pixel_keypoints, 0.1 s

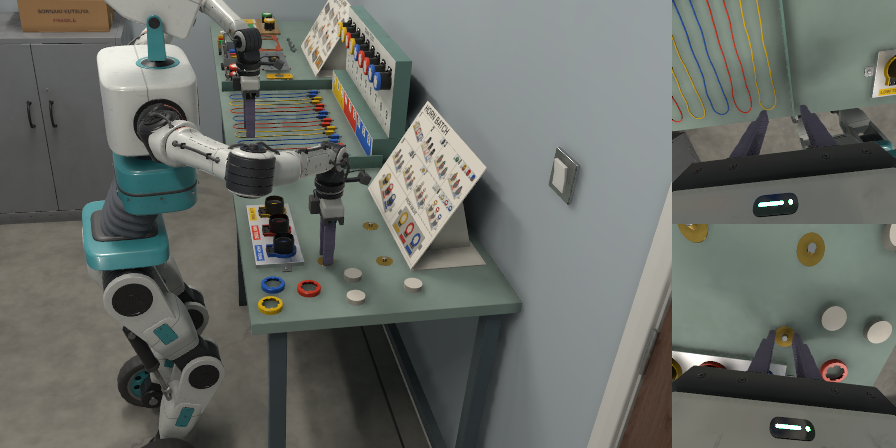R -23 74 1698, -5 86 50, 19 50 -84, 32. L -250 -276 2050, -5 86 50, 20 50 -84, 60. Base. Camera 937, 5 -86 -50

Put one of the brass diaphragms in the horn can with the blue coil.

R492479500489541492490547508 L413298500
